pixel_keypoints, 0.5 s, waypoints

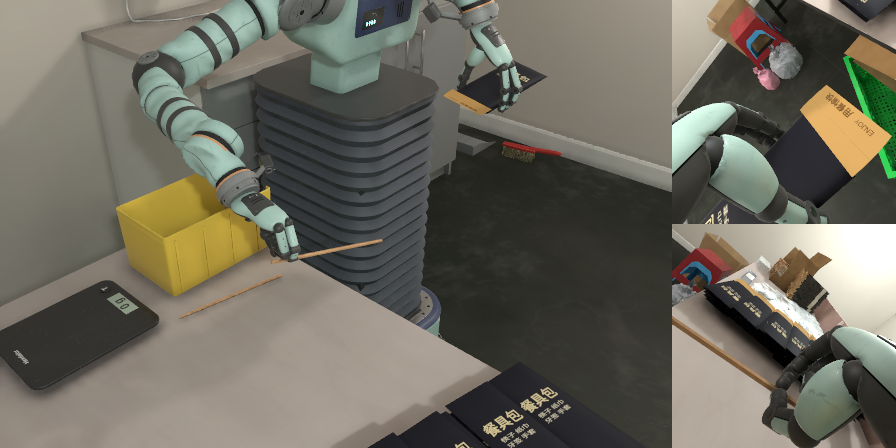R -70 57 1006, 28 90 34, 55 14 -82, 0, tips 15 32 90, 16 44 92, 5 37 54. L 247 -218 1159, -13 75 65, -76 -50 42, 70, tips 13 1 105, 18 -81 106, 4 -81 105. Camera 737, -1 -85 -53

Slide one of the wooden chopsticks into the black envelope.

R481356504520465488530459485t500503499i501496498m500500500 L665207500626292497663320503t500497501i500503500m500501500
